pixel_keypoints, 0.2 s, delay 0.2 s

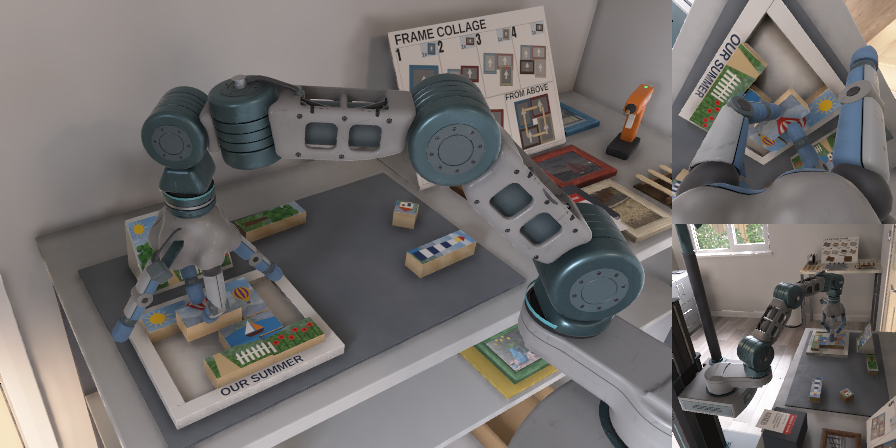R -177 105 838, -4 80 60, -55 -51 66, 20, tips 0 -19 157, 109 0 151, 0 20 157, -109 0 150. Camera 655, 5 -81 -58

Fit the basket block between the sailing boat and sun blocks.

R360517509372630515365614503t500506497i500500500m500490496r500500500
